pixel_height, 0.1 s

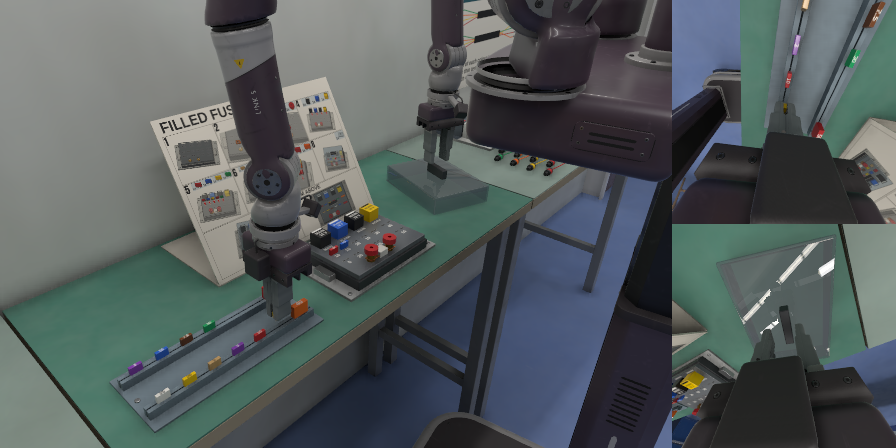R 235 462 1141, 0 100 -1, 89 0 45, 32. L -82 502 631, -1 100 0, -74 -1 68, 4. Base. Camera 554, 0 49 87, 100 -1 0

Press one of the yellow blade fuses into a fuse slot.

R436155091 L286286075500500499496 B500500500
